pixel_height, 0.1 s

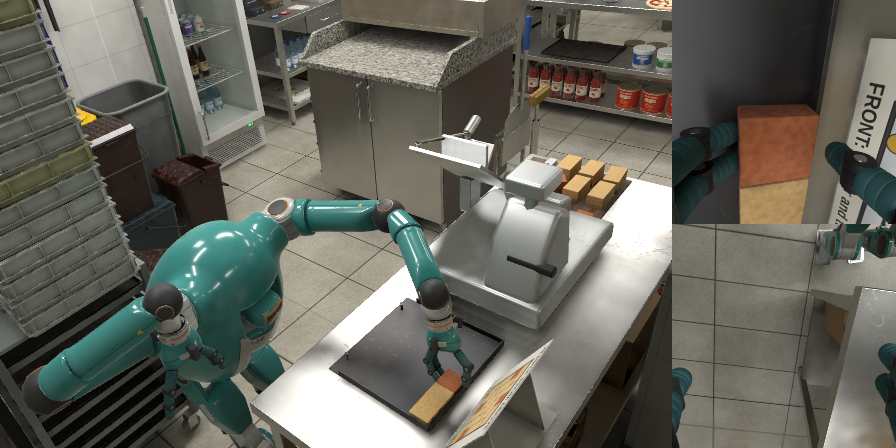R -406 929 826, 0 100 0, 52 0 85, 126, tips 0 -75 146, 12 74 147, -12 74 147. L 154 1151 984, 14 96 -25, 73 -27 -63, 59, tips 0 38 145, 12 -39 146, -12 -39 146. Base. Camera 1190, -6 56 83, 99 12 0

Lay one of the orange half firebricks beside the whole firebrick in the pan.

R194385262i500500500 L451375044500500500498t500501500i500502500m500502500 B500500500
